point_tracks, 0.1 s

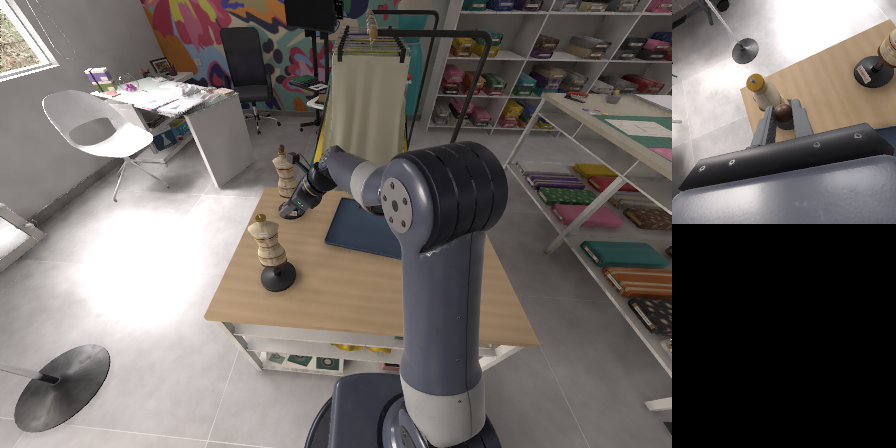R -145 -44 689, -66 41 62, 22 -69 69, 24. Base. Head 6 45. Camera 1534, 0 -70 -71
0: (309.6, 186.8, 0.614)
1: (282.0, 212.8, 0.674)
2: (287.5, 203.0, 0.704)
base: (0.000, 0.000, 0.000)
head: (0.098, 0.794)

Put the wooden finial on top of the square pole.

0: (298.0, 185.6, 0.589)
1: (271.9, 210.7, 0.655)
2: (274.5, 206.0, 0.669)
